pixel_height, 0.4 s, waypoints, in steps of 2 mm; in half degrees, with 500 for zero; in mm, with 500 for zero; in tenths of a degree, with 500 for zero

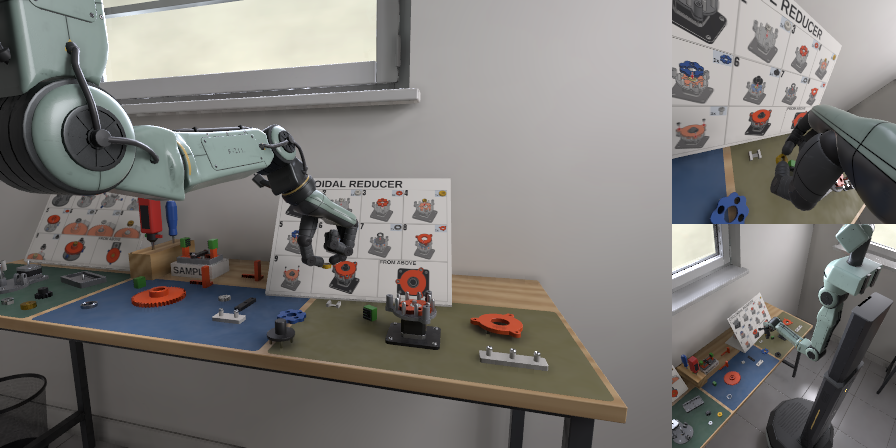R -18 216 761, -1 100 1, 87 0 50, 5, tips 22 38 129, 24 70 131, 8 54 76, -14 52 68. Base. Camera 1096, 0 17 99, 100 1 0

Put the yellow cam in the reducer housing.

R359271440499552500495t501505498i501495498m500500500r500500500 B500500500
